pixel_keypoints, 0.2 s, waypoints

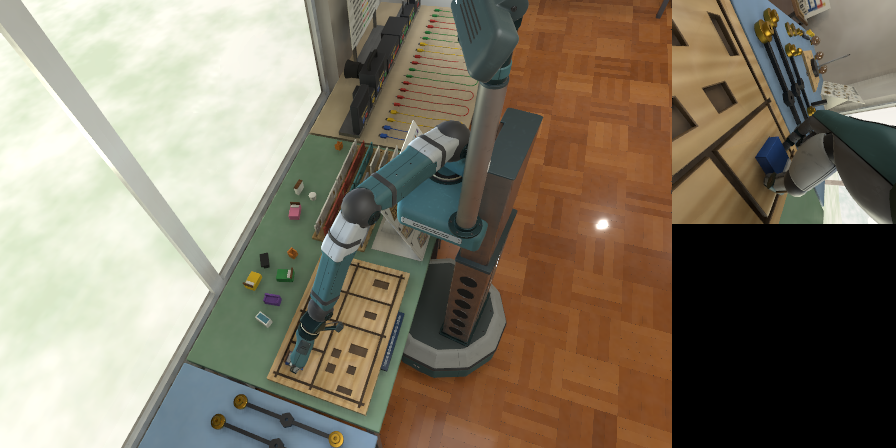R -127 431 1418, -29 43 86, -32 80 -51, 25, tips 15 20 124, 15 75 125, 6 45 63. Base. Camera 2203, -12 -56 -82

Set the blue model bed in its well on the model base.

R468690500462688502456713498t500497500i500502500m500500502 B500500500
